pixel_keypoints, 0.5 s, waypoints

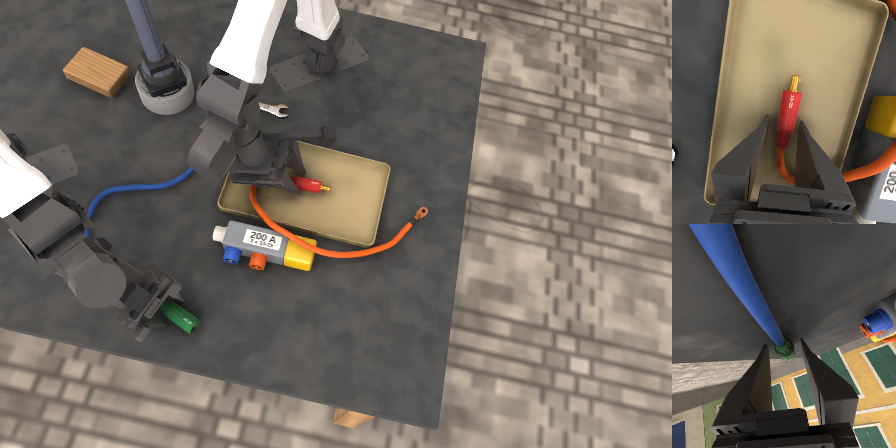R -263 133 847, 56 55 62, 56 -80 20, 42. L -66 -78 958, 27 44 86, -21 90 -39, 40. Camera 867, 10 -41 -91

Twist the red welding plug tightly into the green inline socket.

R270568500326638503340611497 L437376500460444506464421494
